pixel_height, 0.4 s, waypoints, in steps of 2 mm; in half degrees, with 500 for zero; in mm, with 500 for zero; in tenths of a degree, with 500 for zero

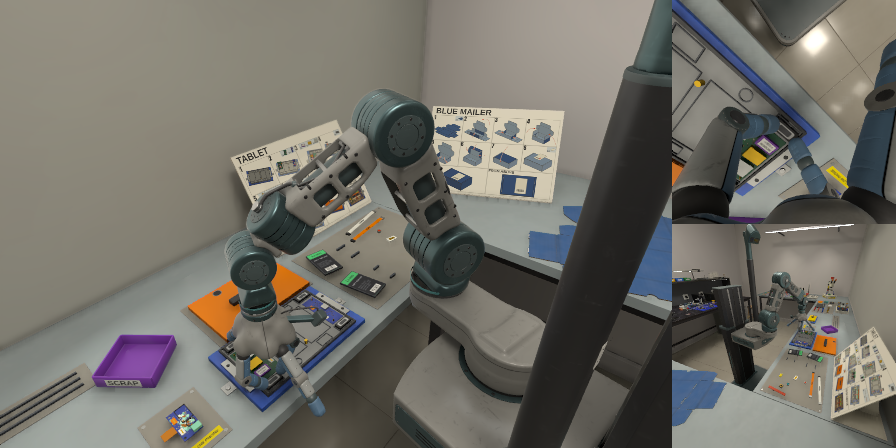R -146 614 490, 0 100 0, -68 0 -73, 22, tips 0 -21 157, 124 0 138, 0 21 157, -124 0 138. Base. Camera 1473, -2 52 86, 100 4 0

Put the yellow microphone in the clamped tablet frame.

R270369436500500500501t500500500i500500500m500501500r501500501
